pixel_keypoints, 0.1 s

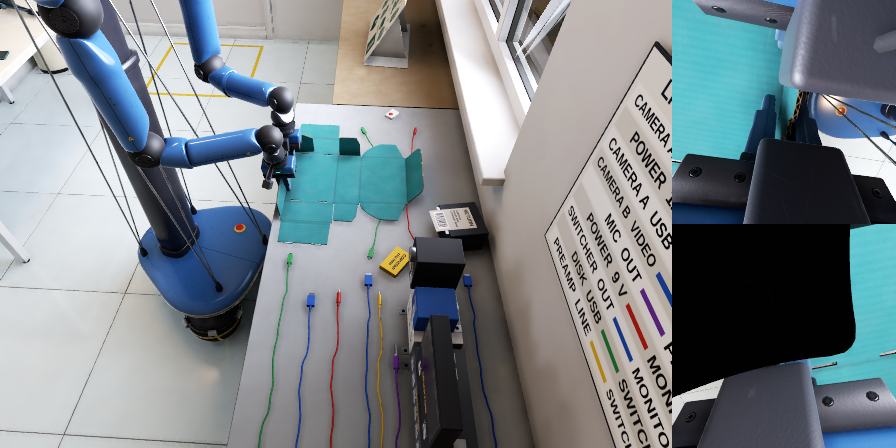R -159 -121 1380, 10 49 87, 99 -1 -11, 7. L -155 -185 1417, 2 80 60, -100 -3 8, 19. Base. Camera 1720, 1 -66 -75

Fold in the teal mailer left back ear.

R441409502443443503455442502 L449369509450419508455419509 B500500500
